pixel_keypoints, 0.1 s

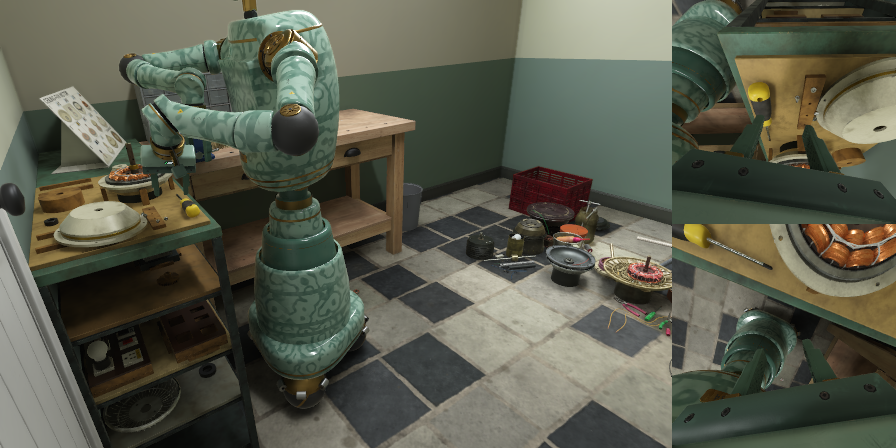R -414 -205 1254, 1 94 35, -92 -13 37, 51. L -400 -84 1002, -23 65 72, -93 7 -36, 54. Base. Camera 1237, -5 -91 -42

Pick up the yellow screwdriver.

R359338500 L344398513329452515361445521 B500500500
